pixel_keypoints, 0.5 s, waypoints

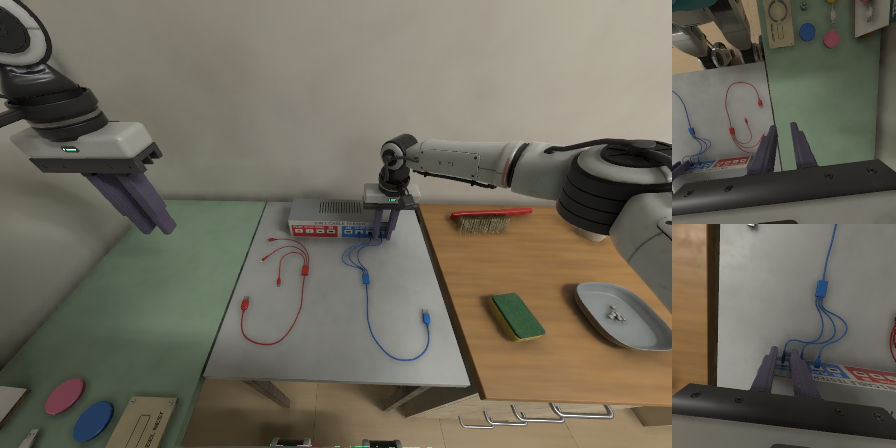R 132 31 648, 0 69 72, -100 -2 2, 25. L -308 2 385, 0 70 72, -100 -1 1, 25. Base. Head 1 46. Camera 527, 0 -70 -72

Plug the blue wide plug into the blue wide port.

R553464476553513479538512479 L270407501 B500500500
